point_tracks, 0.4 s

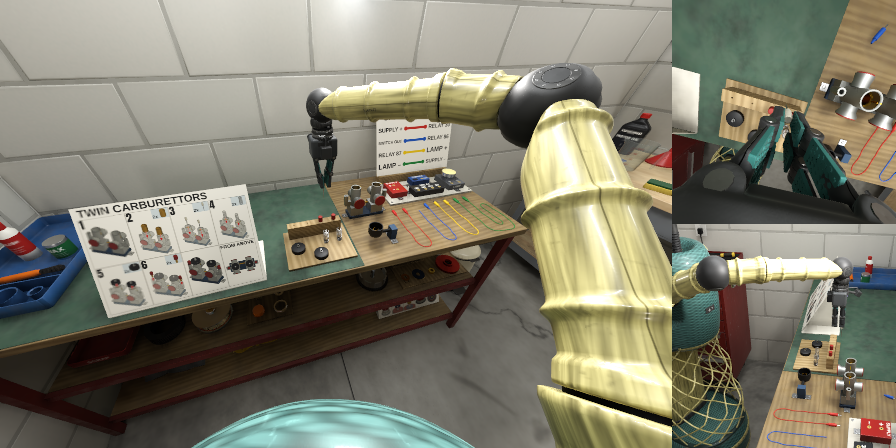R -41 -150 774, -1 77 63, 96 -17 22, 11. Camera 591, 0 -78 -63
0: (322.0, 144.4, 0.698)
1: (318.7, 179.8, 0.771)
2: (327.4, 178.6, 0.777)

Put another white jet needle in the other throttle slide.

0: (347.0, 131.4, 0.726)
1: (342.0, 166.6, 0.799)
2: (349.6, 165.7, 0.805)
